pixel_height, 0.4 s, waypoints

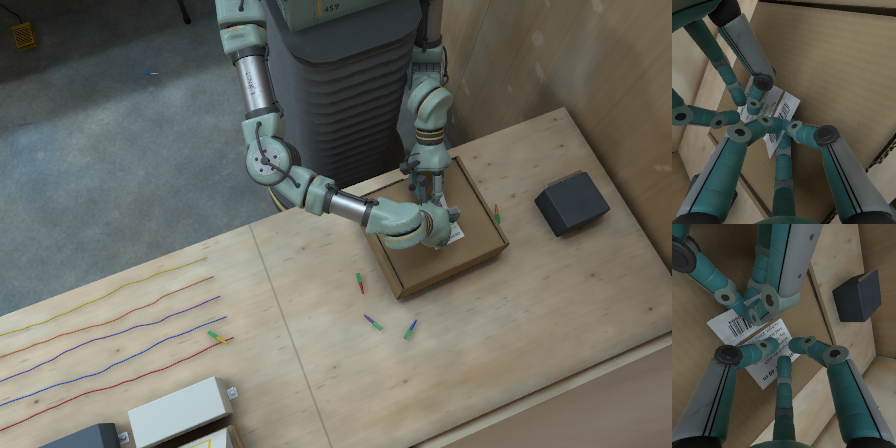R 246 1123 402, 52 80 30, 78 -30 -55, 15, tips 0 -16 147, 13 8 147, -13 8 147. L 215 1138 459, 7 73 -67, -97 22 13, 0, tips 0 4 146, 6 -5 145, -5 -4 145. Base. Camera 1243, 0 94 34, 100 0 0

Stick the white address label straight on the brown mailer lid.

R442224102500500500501i500500499m500499499 L429201105500500500532t500475482i470518474m528517474
